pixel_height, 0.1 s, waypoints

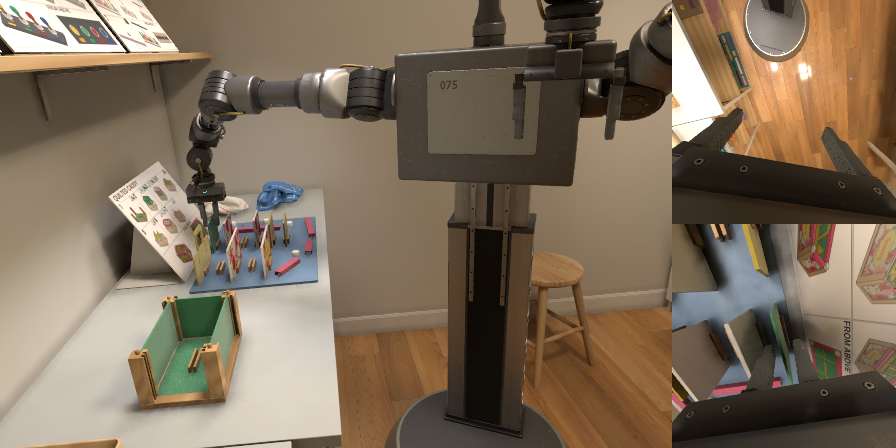R -430 482 1419, 0 100 0, -100 0 -5, 26. L 323 137 707, 0 100 0, 91 0 -41, 110. Base. Camera 576, -3 34 94, 100 8 0

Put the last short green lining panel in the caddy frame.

R210221094499500500474 L562130439 B500500500
